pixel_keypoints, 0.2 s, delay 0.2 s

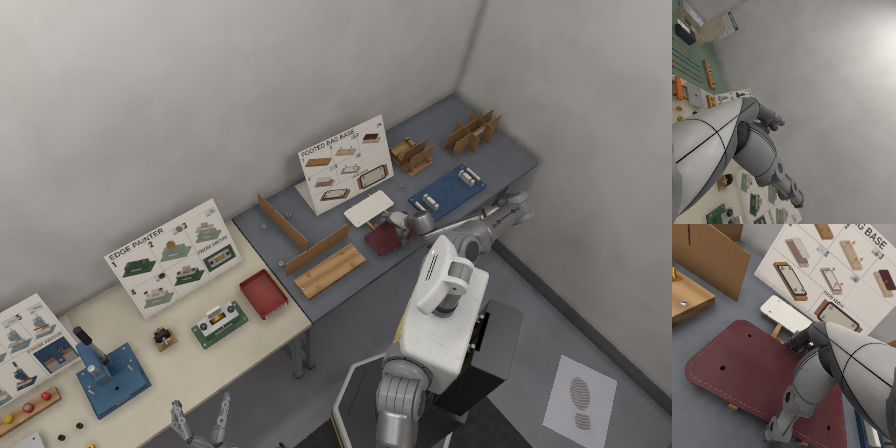R 233 39 2036, -9 56 82, -61 -68 40, 104, tips 8 -20 128, 25 115 134, 7 115 134, -11 114 131. L -330 438 1187, -18 -91 37, 98 -14 12, 104, tips 9 10 133, 25 -112 135, 7 -113 135, -11 -113 131. Base. Camera 1735, 4 -54 -84

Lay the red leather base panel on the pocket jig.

R559488501562527502545499500t499511503i499490504m499492502r500498500 L370842500 B500500500
